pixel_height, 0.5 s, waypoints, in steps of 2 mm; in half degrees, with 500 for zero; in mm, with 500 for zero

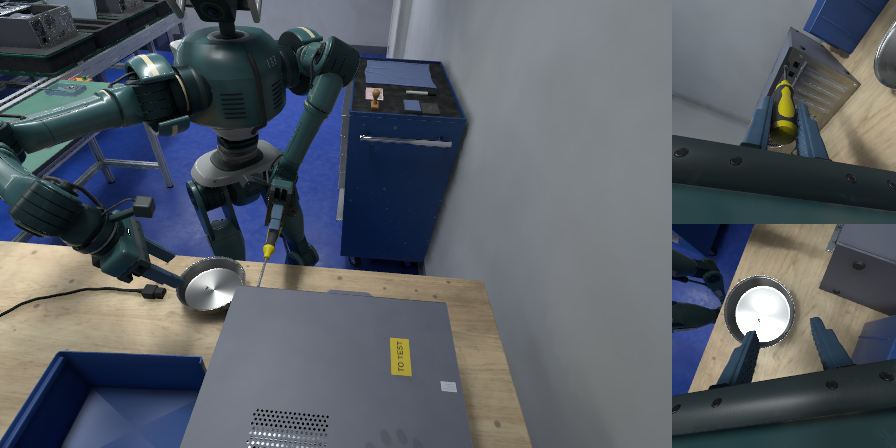R -279 492 409, 44 86 25, 50 0 -86, 57. L -115 526 539, 1 0 -100, -22 97 0, 24. Camera 1576, 2 68 74, 100 -4 0

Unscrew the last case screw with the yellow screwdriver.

R169268541 L272232526509501625476
